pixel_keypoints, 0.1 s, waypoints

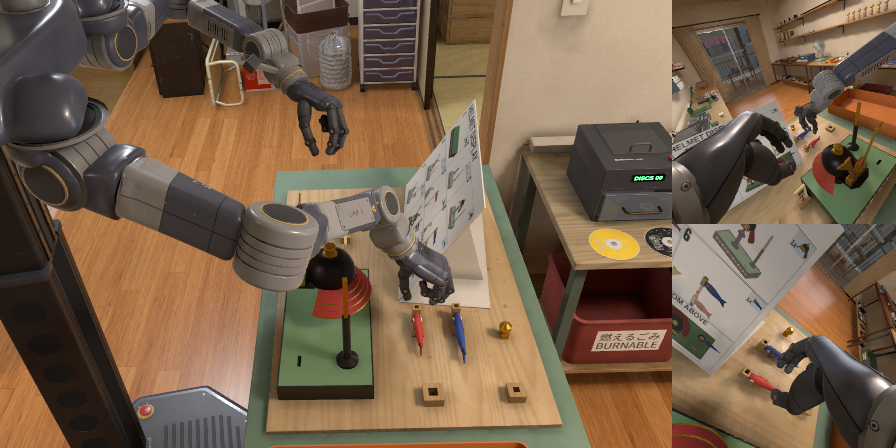R 161 135 1170, -8 79 61, 100 6 5, 32, tips 15 23 124, 24 70 125, 6 70 125, -10 41 66, -21 39 60. L -25 -148 1205, 10 98 17, -90 2 43, 19, tips 15 -30 125, 24 -63 125, 6 -63 126, -10 -40 66, -21 -39 60. Base. Camera 975, -3 -78 -63

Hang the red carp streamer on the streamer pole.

R594535503569605503597607503t500500500r500500498l500500500 L480293499476387501496385499t500500500i500500500m500500500r500500499l500500500 B500500500
